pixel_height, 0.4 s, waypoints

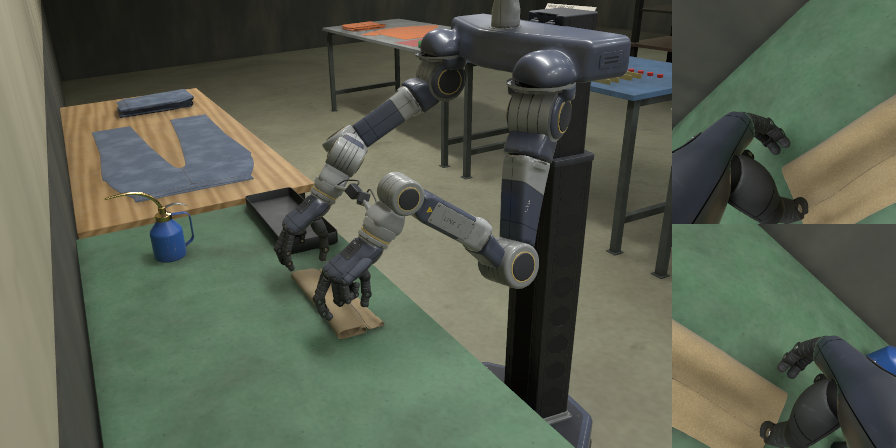R -105 623 1219, 0 100 0, -92 0 -38, 60, tips 15 9 124, 24 84 126, 6 84 125, -10 40 66, -22 40 59. L -22 623 1020, 0 100 0, 92 0 39, 60, tips 15 -9 125, 24 -84 125, 6 -84 126, -10 -40 66, -21 -39 60. Base. Camera 676, -3 41 91, 100 6 0

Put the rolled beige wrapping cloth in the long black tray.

R305274016500500500501t500500500i501499500m500500500r500500500l500500500 L344322016500500500501t500499500i501501501m500500500r500500500l501500500 B500500500
